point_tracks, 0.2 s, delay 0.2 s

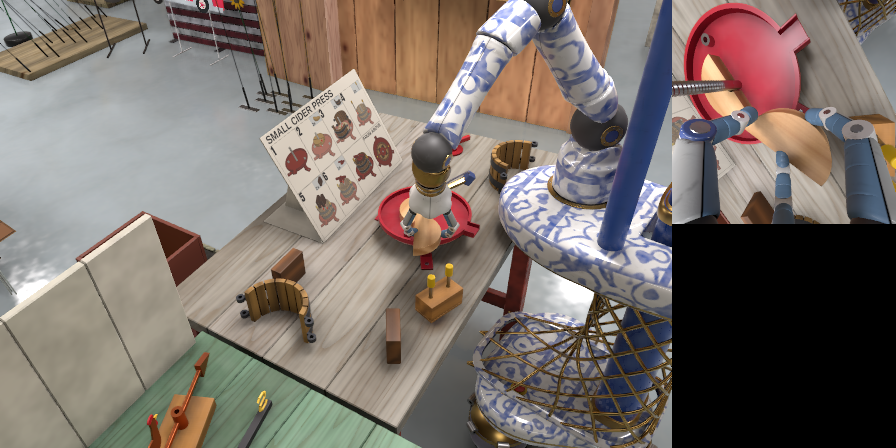R 206 2 1248, 12 53 84, -10 85 -52, 59, tips 0 -42 146, 31 18 147, -30 16 147. Base. Camera 914, -8 -78 -62
0: (429.4, 192.9, 1.147)
1: (428.7, 209.1, 1.269)
2: (428.0, 239.4, 1.228)
3: (0.000, -0.042, 0.146)
4: (0.031, 0.018, 0.147)
5: (-0.030, 0.016, 0.147)
base: (0.000, 0.000, 0.000)

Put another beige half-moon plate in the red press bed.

0: (445.8, 173.7, 1.202)
1: (455.7, 192.4, 1.313)
2: (446.2, 215.0, 1.289)
3: (0.000, -0.041, 0.146)
4: (0.016, 0.016, 0.144)
5: (-0.015, 0.013, 0.143)
